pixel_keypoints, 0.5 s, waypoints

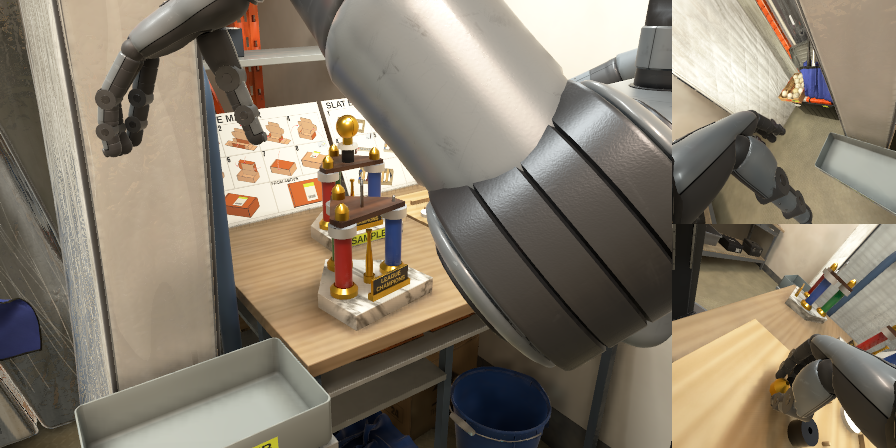R 389 -9 1234, 0 93 36, -79 22 -57, 17, tips 16 28 123, 25 63 125, 6 60 125, -13 40 62. L -135 -84 483, 3 92 39, 100 -4 0, 96, tips 17 13 122, 29 -106 123, 6 -107 125, -18 -107 121. Base. Camera 509, -3 -93 -38

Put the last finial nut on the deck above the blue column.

R640393420636471422634475423t501513497i499493498m500493497r500501496 L335154499 B500500500
